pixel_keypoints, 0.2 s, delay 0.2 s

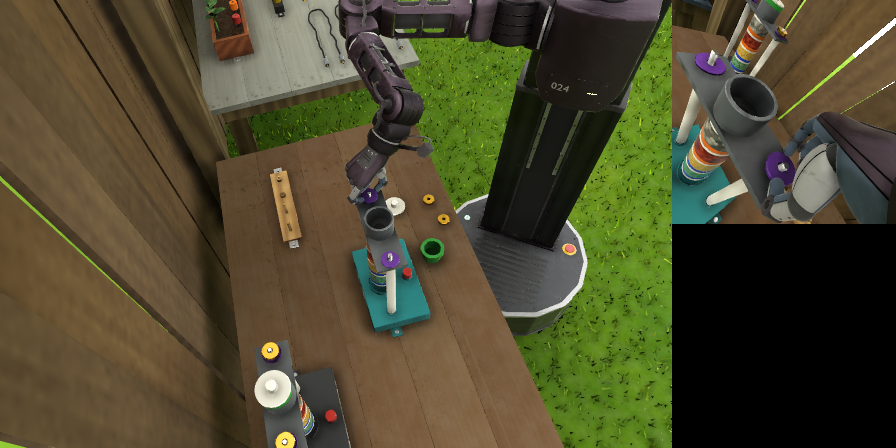R 67 -56 1002, 11 54 83, -81 54 -25, 18, tips 14 18 91, 14 59 92, 5 38 54, -9 35 48, -18 35 44. Base. Camera 1099, -10 -54 -83

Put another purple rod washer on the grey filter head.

R529406509536458506527466510t499502499i501494498m500500500r500500500l500500500 B500500500
